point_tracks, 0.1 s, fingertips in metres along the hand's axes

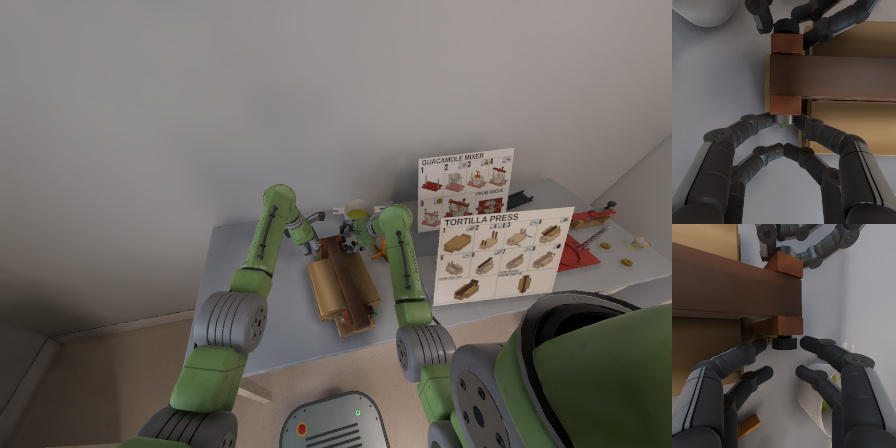R 45 51 813, -46 25 85, -26 -96 14, 35, tips 18 -26 146, 18 25 146, -18 21 145, -18 -21 145. L -78 80 787, 29 57 77, 30 70 -64, 17, tips 18 16 146, 18 -17 146, -18 -5 142, -18 5 142. Base. Camera 727, 0 -68 -74
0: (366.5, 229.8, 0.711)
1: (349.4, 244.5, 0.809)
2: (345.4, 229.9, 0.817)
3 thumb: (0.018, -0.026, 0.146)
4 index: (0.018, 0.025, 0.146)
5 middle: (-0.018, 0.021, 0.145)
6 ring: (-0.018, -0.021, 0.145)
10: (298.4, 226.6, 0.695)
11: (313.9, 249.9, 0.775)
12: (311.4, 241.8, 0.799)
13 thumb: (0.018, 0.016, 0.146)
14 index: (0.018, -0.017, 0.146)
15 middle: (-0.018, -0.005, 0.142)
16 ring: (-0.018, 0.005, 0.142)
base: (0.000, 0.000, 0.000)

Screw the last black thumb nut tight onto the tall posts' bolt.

0: (368.6, 238.6, 0.710)
1: (348.8, 244.3, 0.816)
2: (345.8, 229.8, 0.810)
3 thumb: (0.018, -0.025, 0.146)
4 index: (0.018, 0.026, 0.146)
5 middle: (-0.018, 0.025, 0.146)
6 ring: (-0.018, -0.024, 0.146)
10: (298.3, 226.5, 0.695)
11: (313.4, 248.0, 0.780)
12: (311.9, 243.3, 0.794)
13 thumb: (0.018, -0.003, 0.137)
14 index: (0.019, 0.014, 0.130)
15 middle: (-0.018, 0.011, 0.132)
16 ring: (-0.018, -0.011, 0.133)
